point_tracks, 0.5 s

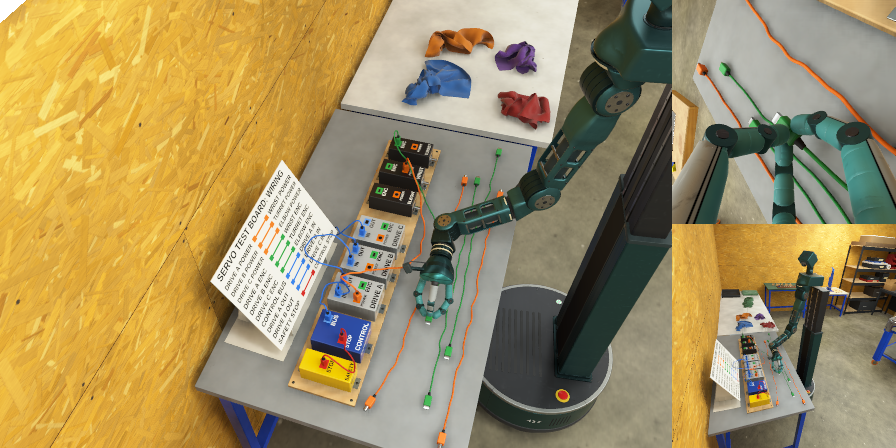R 255 243 1704, -16 98 14, 23 -10 97, 7, tips 0 -3 145, 14 8 151, -14 8 151. Base. Camera 1556, -5 -62 -78
0: (437.0, 269.8, 1.687)
1: (428.4, 313.7, 1.690)
2: (429.2, 311.3, 1.717)
3: (0.000, -0.003, 0.145)
4: (0.014, 0.008, 0.151)
5: (-0.014, 0.008, 0.151)
base: (0.000, 0.000, 0.000)

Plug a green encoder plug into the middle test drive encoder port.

0: (436.9, 267.0, 1.681)
1: (428.6, 310.7, 1.688)
2: (429.1, 308.9, 1.708)
4: (-0.004, -0.002, 0.140)
5: (0.004, -0.002, 0.140)
